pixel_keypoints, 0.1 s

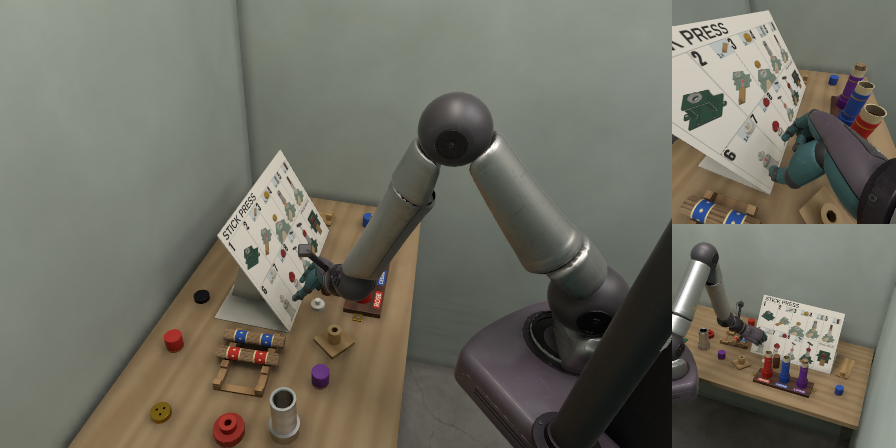R -83 147 1027, -62 56 55, 20 -57 80, 28, tips 15 17 125, 15 76 125, 6 44 74, -10 40 66, -22 39 59. Base. Camera 834, 4 -81 -58

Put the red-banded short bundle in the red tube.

R487595459451646455457620463t501499500i500501500m500500500r500500500l500500500
